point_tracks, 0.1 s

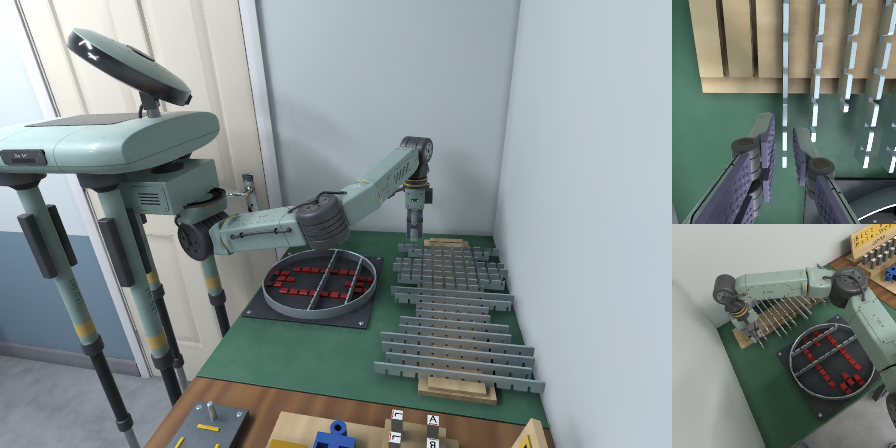R 227 28 1098, 6 91 41, -22 41 -88, 15. Base. Camera 1444, -7 -91 -41
0: (414.2, 193.8, 1.049)
1: (413.5, 230.2, 1.114)
2: (413.0, 235.5, 1.083)
base: (0.000, 0.000, 0.000)

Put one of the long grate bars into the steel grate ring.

0: (426.6, 194.7, 1.042)
1: (425.2, 231.3, 1.107)
2: (425.1, 236.7, 1.076)
